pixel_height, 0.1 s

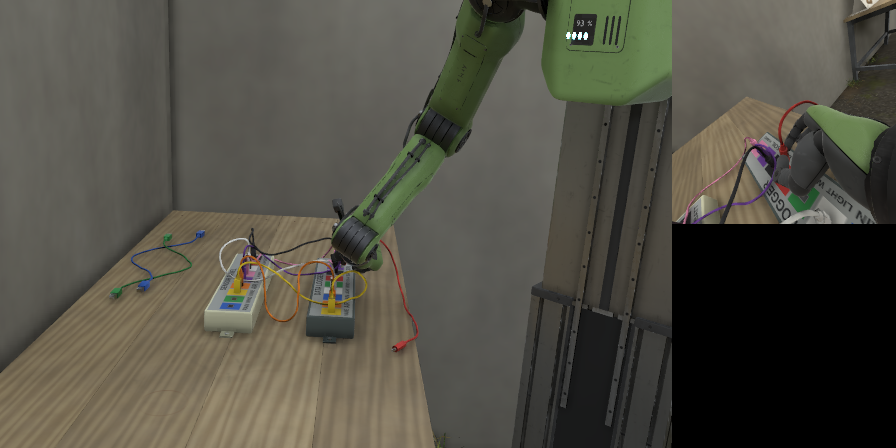R 37 460 1359, -50 54 68, 84 12 53, 2, tips 18 34 106, 19 58 108, 7 46 62, -10 43 55. Base. Camera 543, 1 27 96, 100 -4 0

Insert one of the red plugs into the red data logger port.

R339261080497487486498t500508496i502491495m500500500r500500501
